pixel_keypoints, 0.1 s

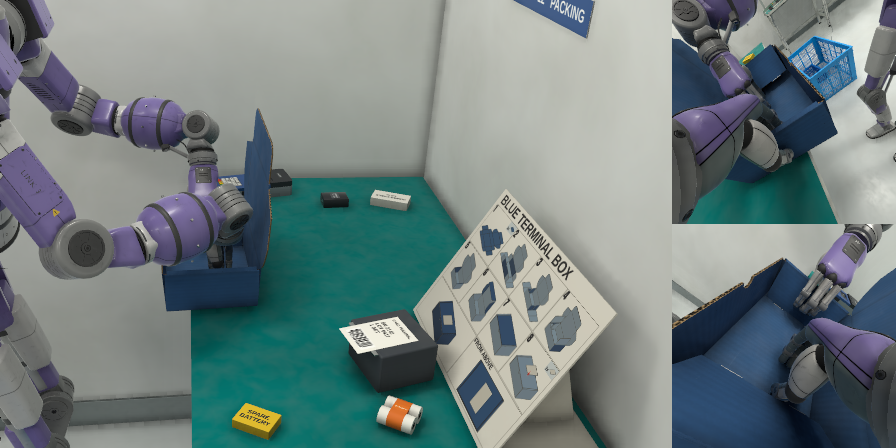R -242 105 1564, -5 91 42, -23 -41 88, 33, tips 15 23 124, 21 70 125, 4 71 125, -12 73 121. L -303 9 1697, -6 89 44, -21 -45 87, 18, tips 15 -39 122, 21 -72 125, 4 -72 124, -13 -72 121. Base. Camera 1646, 6 -89 -45

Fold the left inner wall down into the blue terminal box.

R380501501382591498380572502t500500500i500501500m500500499r500499500 L363434499363505496363512504t502482492i500512497m500505499r500503500 B500500500
